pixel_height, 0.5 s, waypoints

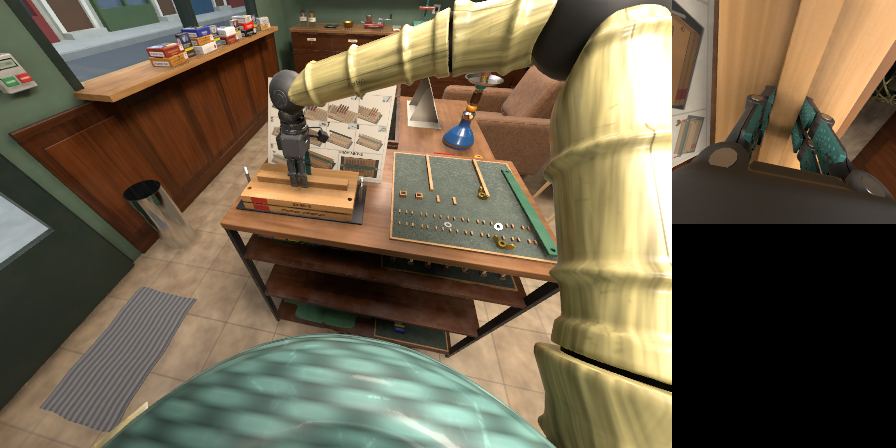R -105 409 557, 0 100 0, -17 0 -99, 32. Camera 493, 0 74 67, 100 0 0

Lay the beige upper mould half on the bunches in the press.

R300178078500500500490
